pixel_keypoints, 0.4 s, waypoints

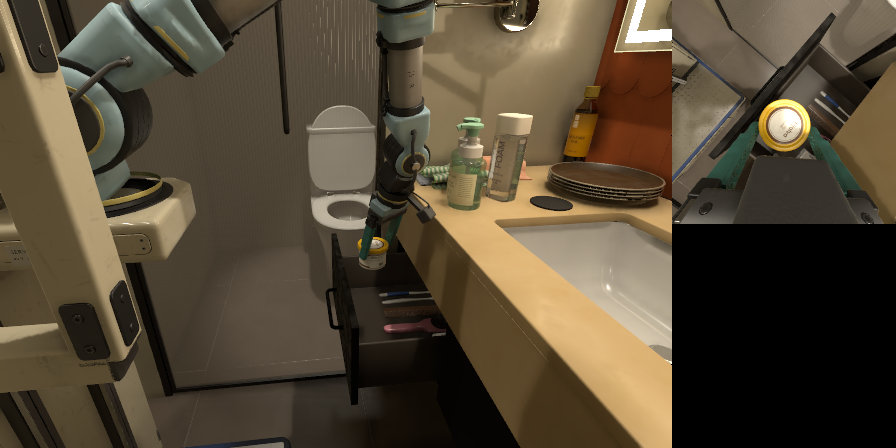R 92 53 802, -15 75 65, 75 -34 56, 70. Camera 1117, -1 -91 -42

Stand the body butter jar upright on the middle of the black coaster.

R581373341550461377586448350
